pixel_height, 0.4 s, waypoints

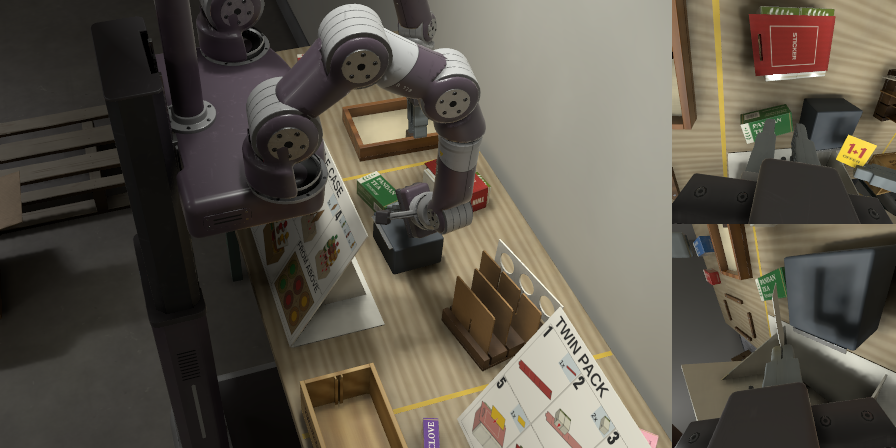R 116 1161 1194, -35 63 69, 28 77 -56, 0. L 171 1137 1413, 4 96 -29, 26 -29 -92, 22. Base. Camera 1316, 0 71 70, 100 0 0

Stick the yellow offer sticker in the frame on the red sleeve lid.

R414188186495520518500 L418129184482460521500 B500500500
